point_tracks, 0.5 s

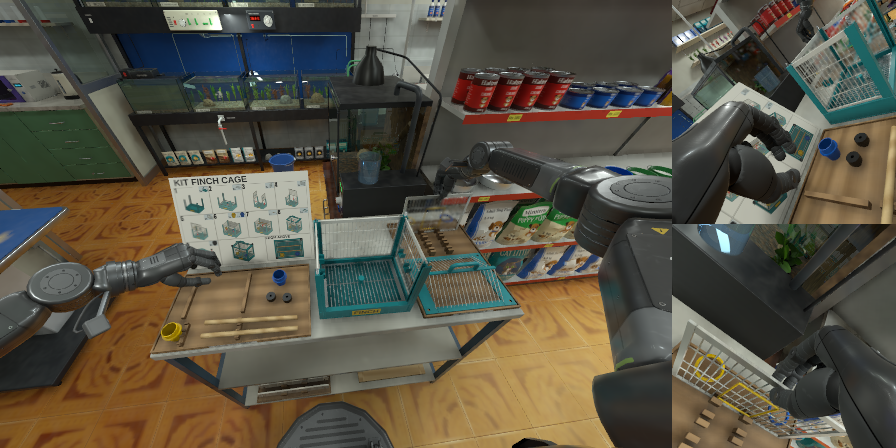R 355 -97 766, 0 73 68, -16 -67 72, 2, tips 15 38 125, 21 55 126, 4 55 125, -13 54 122, -28 56 110. L -300 123 535, 36 44 82, -68 73 -9, 16, tips 15 -31 125, 24 -62 125, 6 -62 125, -10 -40 66, -21 -39 60. Base. Head -5 43. Camera 628, 0 -73 -68
0: (451.1, 162.4, 0.685)
1: (440.4, 196.5, 0.758)
2: (437.2, 192.7, 0.774)
3: (0.015, 0.038, 0.125)
4: (0.021, 0.055, 0.126)
5: (0.004, 0.055, 0.125)
6: (-0.013, 0.054, 0.122)
7: (-0.028, 0.056, 0.110)
10: (158.6, 259.1, 0.436)
11: (204.0, 280.0, 0.533)
12: (214.9, 268.8, 0.536)
13: (0.015, -0.031, 0.125)
14: (0.024, -0.062, 0.125)
15: (0.006, -0.062, 0.125)
16: (-0.010, -0.040, 0.066)
17: (-0.021, -0.039, 0.060)
base: (0.000, 0.000, 0.000)
head: (-0.086, 0.751)

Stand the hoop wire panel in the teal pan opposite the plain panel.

0: (455.5, 151.9, 0.660)
1: (444.0, 187.9, 0.734)
2: (440.6, 184.6, 0.749)
3: (0.021, 0.080, 0.099)
4: (0.019, 0.032, 0.114)
5: (0.005, 0.043, 0.119)
6: (-0.012, 0.045, 0.120)
7: (-0.028, 0.052, 0.110)
10: (180.0, 252.6, 0.454)
11: (216.5, 276.8, 0.549)
12: (227.4, 265.3, 0.556)
15: (0.006, -0.062, 0.126)
head: (-0.085, 0.749)
